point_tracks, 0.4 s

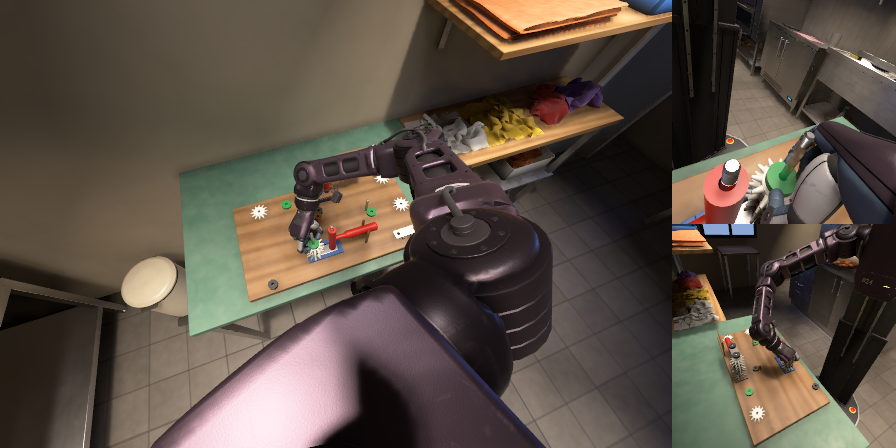R -63 59 677, 28 62 74, -59 71 -38, 15, tips 14 19 91, 14 58 92, 5 37 57, -8 35 51, -18 34 46. Base. Head -39 62. Camera 711, 0 -47 -88
0: (295.8, 216.7, 0.588)
1: (316.5, 239.3, 0.683)
2: (308.6, 248.7, 0.670)
3: (0.014, 0.019, 0.091)
4: (0.014, 0.058, 0.092)
5: (0.005, 0.037, 0.057)
6: (-0.008, 0.035, 0.051)
7: (-0.018, 0.034, 0.046)
base: (0.000, 0.000, 0.000)
head: (-0.688, 1.075)

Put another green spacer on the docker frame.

0: (295.7, 216.7, 0.588)
1: (318.2, 237.2, 0.686)
2: (306.8, 250.8, 0.667)
3: (0.013, 0.008, 0.092)
4: (0.013, 0.070, 0.092)
5: (0.005, 0.037, 0.059)
6: (-0.008, 0.035, 0.052)
7: (-0.019, 0.034, 0.046)
